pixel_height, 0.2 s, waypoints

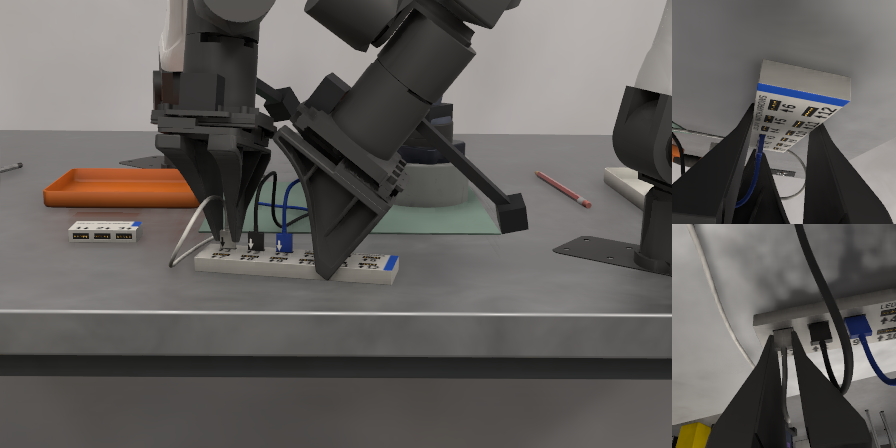R -87 201 754, -5 97 -25, 98 0 -20, 12. L 1 217 725, -59 80 11, -18 1 -98, 39. Camera 230, 0 25 97, 100 -1 0

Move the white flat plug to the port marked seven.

R227229028501500501509 L334256014500499501491
